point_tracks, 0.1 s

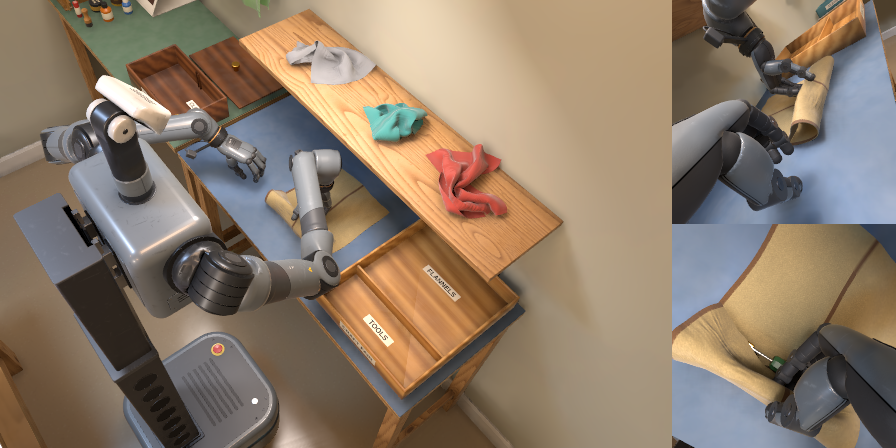R -103 -21 1681, -62 73 29, 49 8 87, 14, tips 17 23 123, 24 53 125, 6 54 125, -14 64 120. L -258 -144 1736, 21 62 76, -94 -10 34, 26, tips 17 -25 123, 25 -68 125, 6 -68 125, -14 -68 121. Base. Camera 2259, 5 -57 -82
0: (325.0, 184.6, 1.647)
1: (296.2, 215.2, 1.666)
2: (302.6, 216.3, 1.696)
3: (0.017, 0.023, 0.123)
4: (0.024, 0.053, 0.125)
5: (0.006, 0.054, 0.125)
6: (-0.014, 0.064, 0.120)
10: (235.2, 145.8, 1.645)
11: (241.9, 174.3, 1.744)
12: (255.5, 175.4, 1.728)
13: (0.017, -0.025, 0.123)
14: (0.025, -0.068, 0.125)
15: (0.006, -0.068, 0.125)
16: (-0.014, -0.068, 0.121)
base: (0.000, 0.000, 0.000)

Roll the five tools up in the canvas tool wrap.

0: (326.4, 184.7, 1.655)
1: (297.6, 214.9, 1.671)
2: (301.0, 216.0, 1.688)
3: (0.018, 0.036, 0.121)
4: (0.023, 0.045, 0.122)
5: (0.006, 0.049, 0.123)
10: (235.1, 145.8, 1.645)
11: (241.8, 174.2, 1.744)
12: (255.5, 175.4, 1.728)
16: (-0.015, -0.068, 0.121)
